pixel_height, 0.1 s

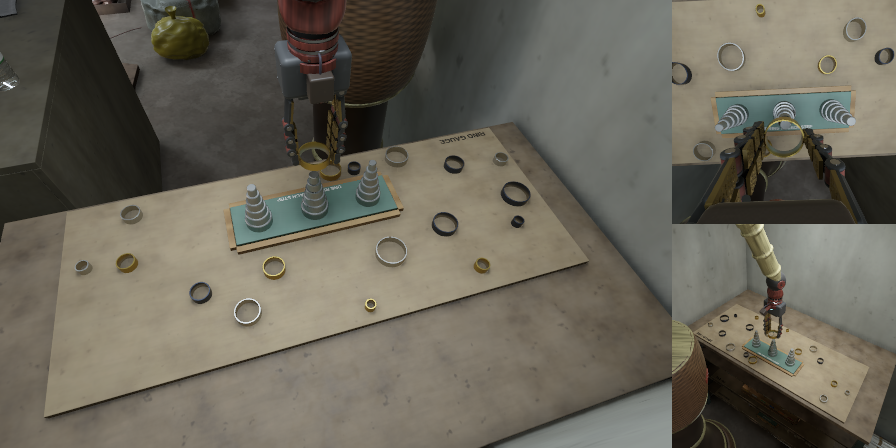R -24 452 454, -1 100 -1, -96 -1 -28, 52. Camera 635, 2 83 56, 100 -3 0

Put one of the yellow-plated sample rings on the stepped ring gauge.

R347143184500500499492
